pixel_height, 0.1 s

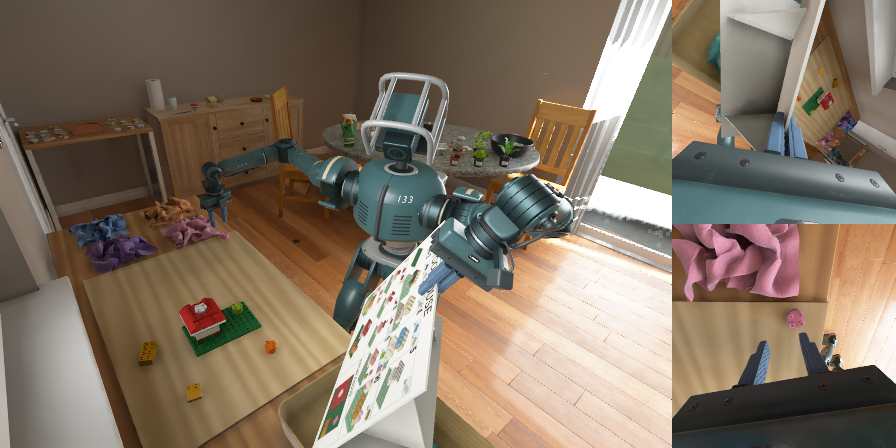R -431 732 1254, 0 100 0, 60 0 80, 42. L 167 398 479, -48 87 15, -83 -50 26, 3. Base. Camera 828, 2 50 87, 100 -3 0

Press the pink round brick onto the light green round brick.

R218221096500500500500 L428288431500500501497 B500500472
